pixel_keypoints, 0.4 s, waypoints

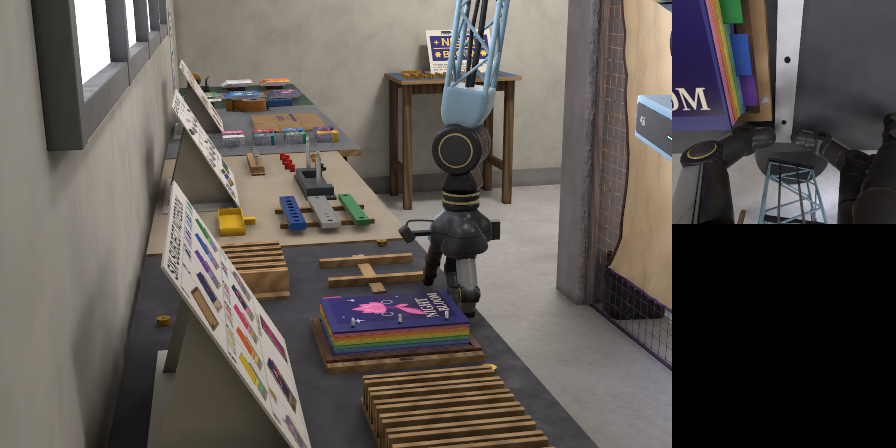R 207 143 1480, 2 97 26, -8 -26 96, 17, tips 0 -22 158, 30 124 157, 0 18 160, -30 125 157. Camera 526, -2 -97 -26

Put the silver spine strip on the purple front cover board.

R622521500623627506620621495t500502499i500494505m500494497r500494506
